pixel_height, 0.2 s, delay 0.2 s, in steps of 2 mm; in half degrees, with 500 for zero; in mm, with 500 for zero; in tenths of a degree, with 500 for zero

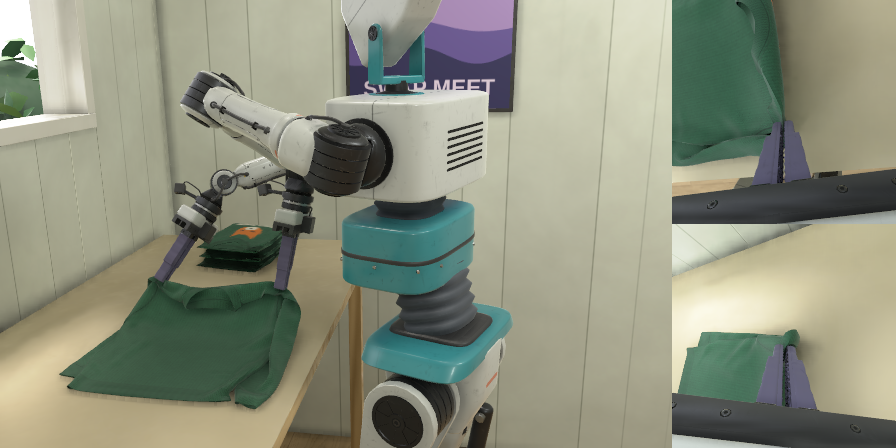R -411 485 1430, -54 77 -34, 20 51 84, 5. L -131 483 1359, -21 96 -15, 23 20 95, 4. Base. Camera 1379, -1 25 97, 100 2 0

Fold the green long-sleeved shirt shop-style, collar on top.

R169283432505501500502 L285289434502500498497 B500500500
